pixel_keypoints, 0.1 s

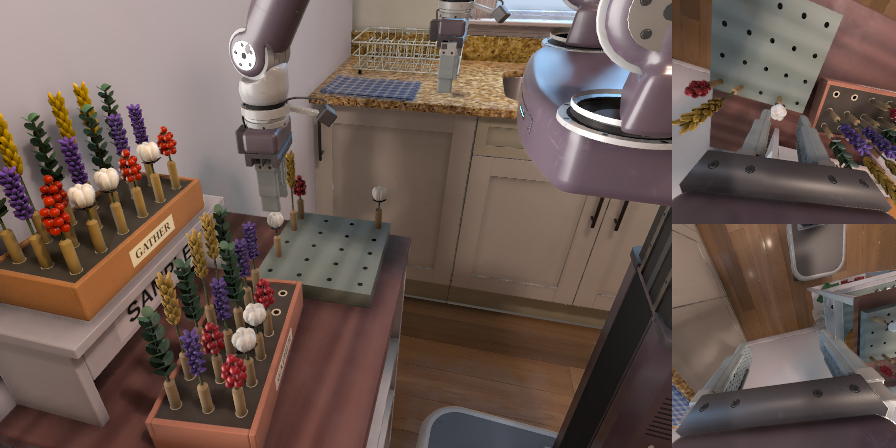R 234 -303 959, 1 84 54, -32 51 -80, 94. L -98 -44 733, 2 85 53, -13 53 -84, 38. Base. Camera 511, -1 -84 -54

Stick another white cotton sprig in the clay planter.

R617192500613274500606295500 L430355518433474519442448517 B500500500
